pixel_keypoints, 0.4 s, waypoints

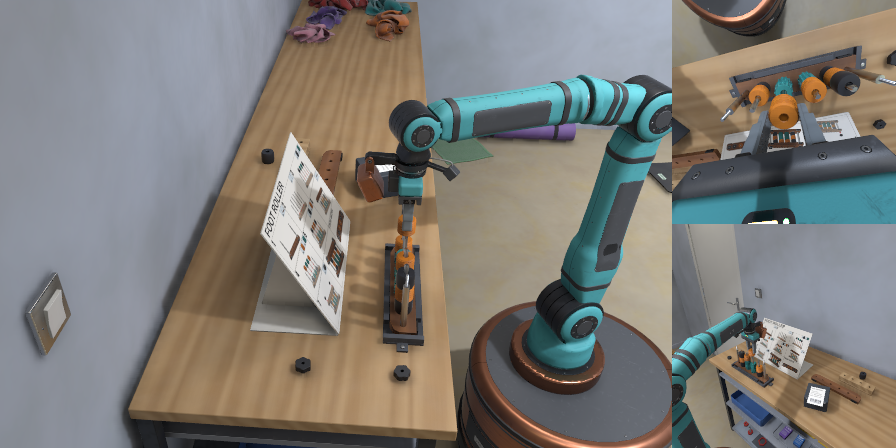R 154 -11 1360, 0 81 58, -7 58 -81, 38. Base. Camera 1824, 0 -81 -58

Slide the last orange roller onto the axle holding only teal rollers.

R572446520568505515569524522 B500500500
